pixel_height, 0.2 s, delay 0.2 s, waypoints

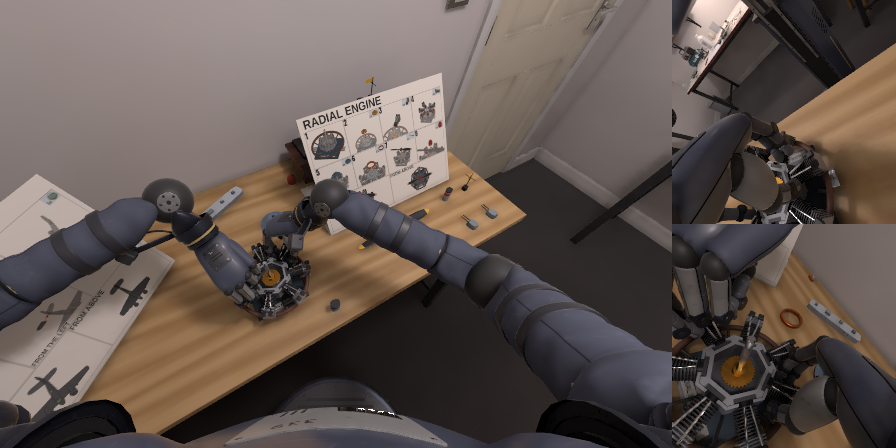R -124 573 319, -6 98 -19, -93 2 37, 22, tips 15 28 124, 24 65 125, 7 65 126, -10 43 56, -22 42 51. L -191 539 224, 12 99 11, -65 0 76, 29, tips 15 -25 124, 24 -68 125, 6 -69 126, -10 -41 66, -22 -39 60. Base. Head 0 54. Camera 626, 0 81 58, 100 0 0

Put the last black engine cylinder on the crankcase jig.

R282255052500500500508t500496500i500504500m500503500r499500501l500500500 L242287086501500500499t499500500i500500500m500501500r500500499l501500500 B501500500 E501500
